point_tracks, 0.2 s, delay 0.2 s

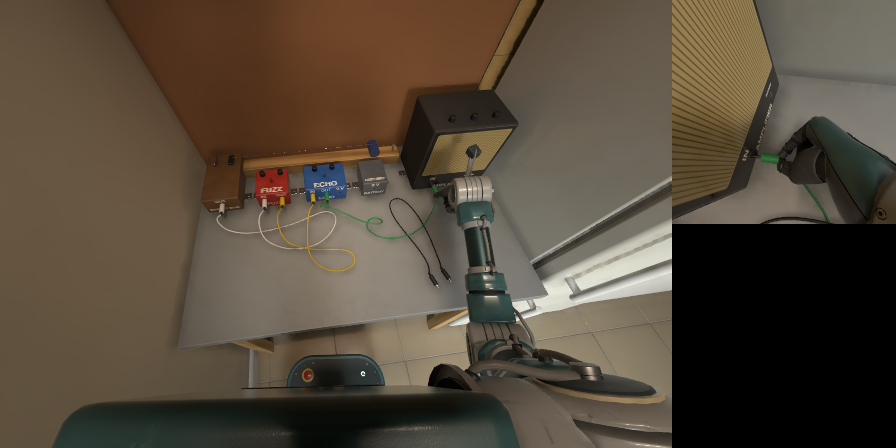R 318 -91 789, -40 -10 91, 90 14 42, 0, tips 11 44 124, 16 59 125, 6 44 67, -10 41 59, -21 40 53. Base. Head -1 59. Camera 670, 0 -52 -86
0: (472.0, 193.5, 0.680)
1: (435.1, 193.2, 0.785)
2: (439.8, 194.3, 0.793)
3: (0.011, 0.044, 0.124)
4: (0.016, 0.059, 0.125)
5: (0.006, 0.044, 0.067)
6: (-0.010, 0.041, 0.059)
7: (-0.021, 0.040, 0.053)
base: (0.000, 0.000, 0.000)
head: (-0.022, 1.030)

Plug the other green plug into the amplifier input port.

0: (469.6, 189.1, 0.684)
1: (433.0, 188.7, 0.788)
2: (437.7, 189.9, 0.797)
3: (0.018, 0.074, 0.108)
4: (0.021, 0.028, 0.110)
5: (0.006, 0.044, 0.063)
6: (-0.010, 0.042, 0.057)
7: (-0.021, 0.041, 0.051)
